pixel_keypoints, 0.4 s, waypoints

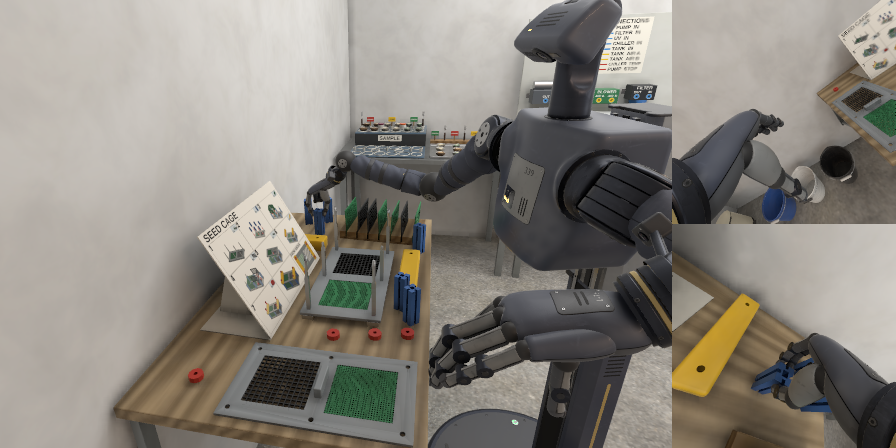R -64 -43 1509, 3 92 40, -94 -11 32, 24, tips 15 27 124, 24 66 125, 7 66 125, -10 40 62, -21 39 56. L 157 154 400, -26 85 45, 94 34 -10, 96, tips 15 12 123, 21 -106 124, 4 -106 125, -13 -107 122, -28 -104 102. Base. Camera 647, -3 -92 -40

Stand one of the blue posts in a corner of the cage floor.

R480430497485477498478476495t502520494i498489497m500490496r500500497l500500498 L722589501
